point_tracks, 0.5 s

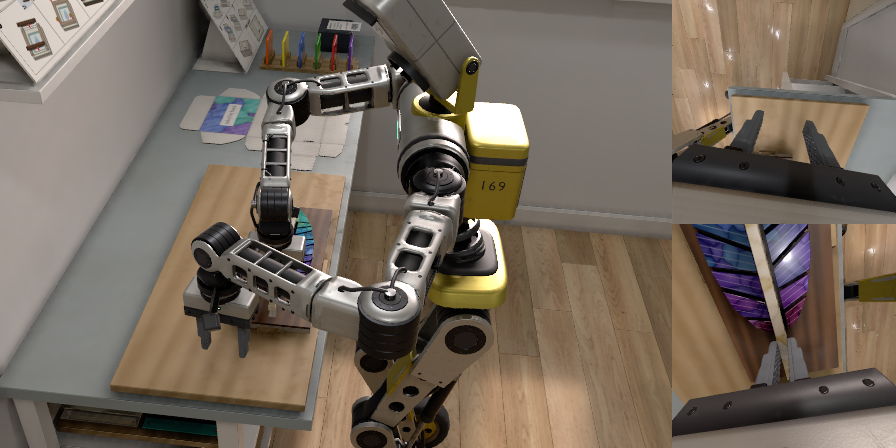R -121 126 1531, -4 78 62, 99 10 -6, 12. L -186 202 1263, -3 80 60, -96 -18 19, 56. Base. Camera 1097, 3 -80 -60
0: (274.5, 239.8, 1.456)
1: (267.5, 284.4, 1.532)
2: (283.2, 286.0, 1.530)
10: (219.6, 290.1, 1.191)
11: (202.8, 339.0, 1.270)
12: (245.2, 348.5, 1.256)
base: (0.000, 0.000, 0.000)

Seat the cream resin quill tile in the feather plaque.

0: (274.5, 242.3, 1.459)
1: (268.2, 286.7, 1.535)
2: (282.5, 288.2, 1.533)
10: (219.7, 290.1, 1.191)
11: (202.8, 339.0, 1.270)
12: (245.3, 348.6, 1.256)
